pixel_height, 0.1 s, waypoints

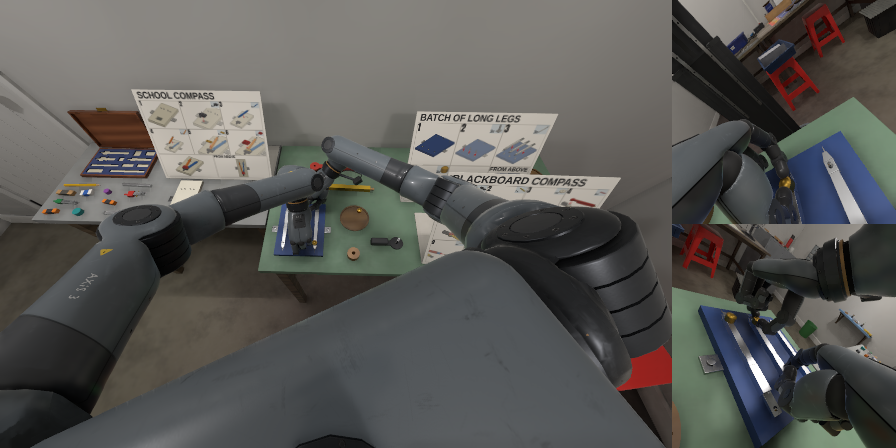R -74 674 440, -12 99 -7, -84 -14 -52, 0, tips 35 77 94, 30 110 121, 6 40 65, -13 38 59. L -116 672 295, 1 100 0, -15 0 99, 3, tips 18 -32 107, 25 -57 109, 6 -45 64, -14 -42 57. Base. Head -24 61. Camera 695, 0 88 48, 100 0 0

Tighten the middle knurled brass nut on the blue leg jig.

R315205018500500499500t500500500i501497501m500499500r500500500 L299243021500564501497t501494498i500506497m500500500r500500500 B500500500 E503499
